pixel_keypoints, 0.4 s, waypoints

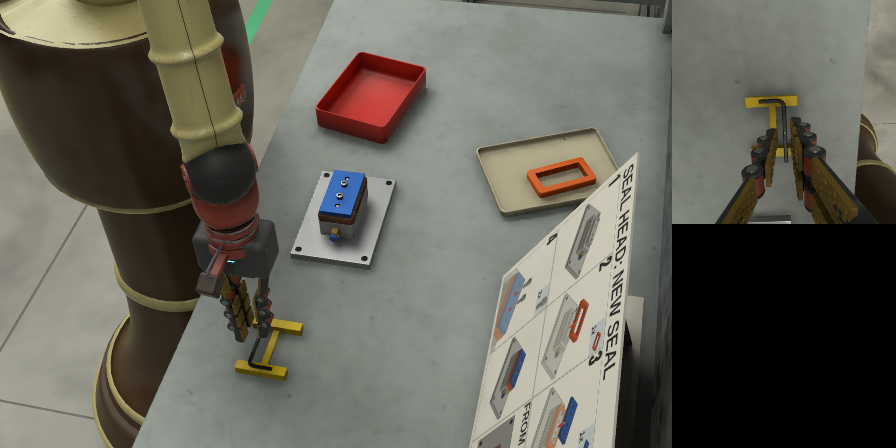R -109 130 1331, 8 69 72, -96 -13 23, 15. Camera 1945, -8 -69 -72

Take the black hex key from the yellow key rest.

R407583520
